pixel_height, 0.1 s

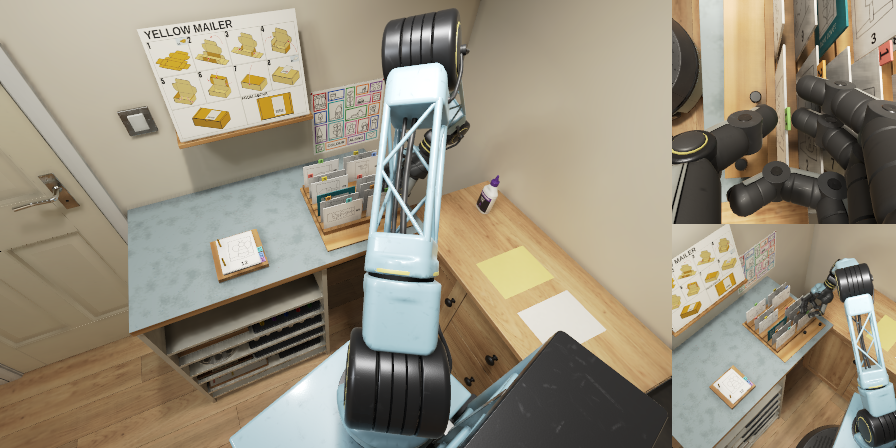R 179 767 818, -54 84 -8, -28 -10 95, 12, tips 0 -18 176, 30 19 178, 0 17 178, -30 -25 119. Camera 906, 0 76 65, 100 0 0

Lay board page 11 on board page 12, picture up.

R388189137500500500501t500500500i500500500m500500500r500500500
